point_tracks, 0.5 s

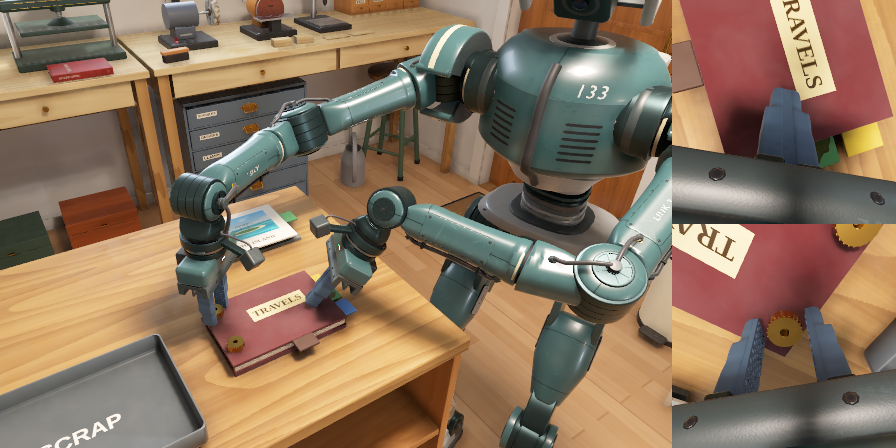R -193 137 836, -2 83 56, -24 54 -81, 33. L -36 123 862, -58 71 40, -9 -54 83, 0. Base. Camera 617, 1 -84 -55
0: (205.6, 248.0, 0.769)
1: (221.7, 297.2, 0.857)
2: (207.4, 319.3, 0.814)
10: (356.1, 246.9, 0.814)
11: (312.8, 293.1, 0.871)
12: (313.5, 301.1, 0.854)
base: (0.000, 0.000, 0.000)

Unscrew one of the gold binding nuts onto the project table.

0: (204.9, 248.1, 0.769)
1: (231.0, 307.1, 0.838)
2: (197.3, 309.8, 0.832)
10: (355.6, 248.7, 0.817)
11: (312.8, 294.7, 0.873)
12: (313.5, 302.7, 0.857)
